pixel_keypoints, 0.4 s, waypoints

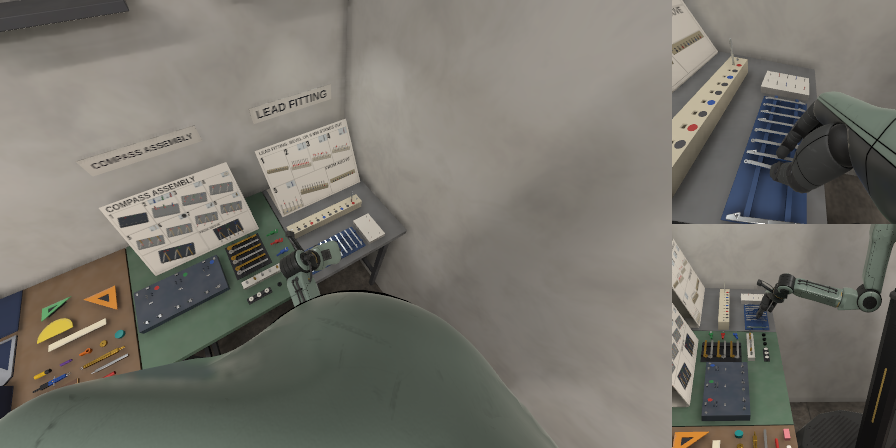R -52 109 940, -20 19 96, 94 -26 24, 0, tips 20 42 149, 21 70 150, 8 52 89, -13 48 79. Base. Head 14 56. Camera 1689, 0 -56 -83

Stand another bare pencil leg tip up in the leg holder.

R490539511484545511486543508t500500500i500500500m500500500r500500499 B500500500 E499500
